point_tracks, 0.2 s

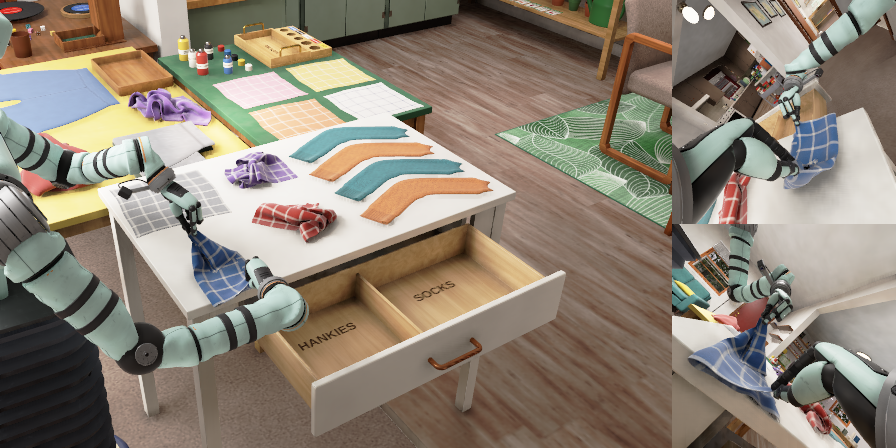R -188 117 1582, -30 24 92, -28 -95 15, 0, tips 8 36 104, 15 38 104, 5 38 53. L -319 16 1615, 14 87 48, -91 -7 40, 0, tips 12 -32 106, 14 -44 106, 6 -38 53. Base. Camera 1853, 2 -84 -55
0: (260.0, 266.9, 1.472)
1: (249.7, 281.4, 1.581)
2: (247.2, 272.6, 1.584)
3: (0.008, 0.036, 0.104)
4: (0.015, 0.038, 0.104)
5: (0.005, 0.038, 0.053)
10: (177.9, 182.1, 1.557)
11: (187.6, 230.1, 1.619)
12: (195.1, 230.7, 1.611)
13: (0.012, -0.032, 0.106)
14: (0.014, -0.044, 0.106)
15: (0.006, -0.038, 0.053)
base: (0.000, 0.000, 0.000)

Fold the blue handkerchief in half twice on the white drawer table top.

0: (257.0, 262.4, 1.467)
1: (246.6, 278.6, 1.575)
2: (244.0, 269.8, 1.578)
3: (0.015, 0.052, 0.097)
4: (0.017, 0.025, 0.097)
10: (177.9, 182.2, 1.558)
11: (187.6, 230.1, 1.619)
12: (195.1, 230.8, 1.611)
13: (0.014, -0.053, 0.098)
14: (0.017, -0.025, 0.098)
15: (0.006, -0.038, 0.052)
